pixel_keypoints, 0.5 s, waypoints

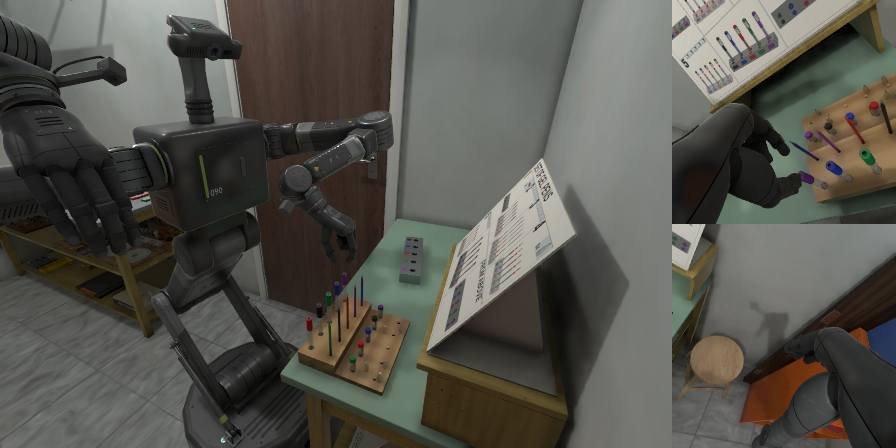R -275 2 375, 2 91 42, 79 24 -56, 96, tips 15 -12 123, 21 106 124, 4 106 125, -13 107 122, -28 104 102. L 13 86 792, 9 91 40, -96 -3 29, 12, tips 15 -27 125, 15 -66 125, 6 -44 74, -10 -40 66, -22 -39 60. Base. Camera 589, -2 -91 -42

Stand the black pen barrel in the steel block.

R234345500255485499292521499 L503494526499556526514557524t500500500i499499500m500500500r500500500l500500500 B501500500
